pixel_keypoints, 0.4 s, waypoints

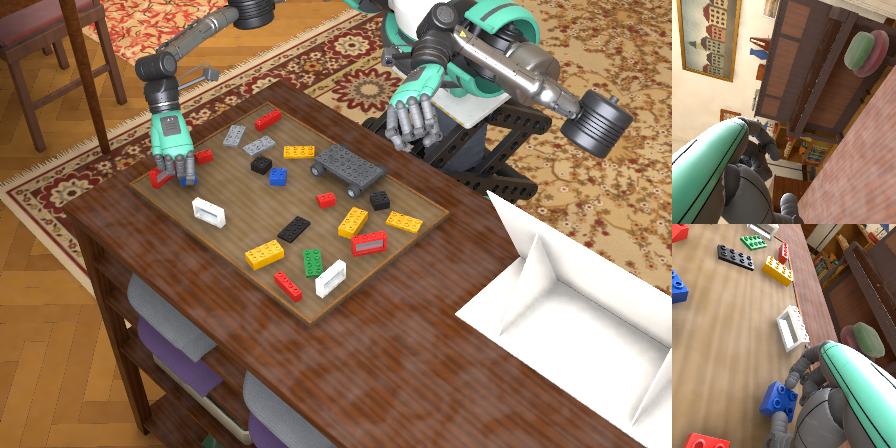R -298 -96 1691, 0 72 70, 30 67 -68, 16, tips 17 25 107, 18 68 108, 6 44 64, -10 41 57, -22 42 51. L 134 -116 1356, 24 97 7, 67 -22 71, 24, tips 16 -20 106, 17 -74 107, 6 -44 75, -10 -40 66, -21 -39 60. Base. Camera 1969, -1 -71 -70

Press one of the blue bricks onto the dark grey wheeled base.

R361339489367408487368418492t500506498i501493498m500500500r500501499l500500499 L565281500591387501573394499t500500500i500500500m500500500r500500500l500500500
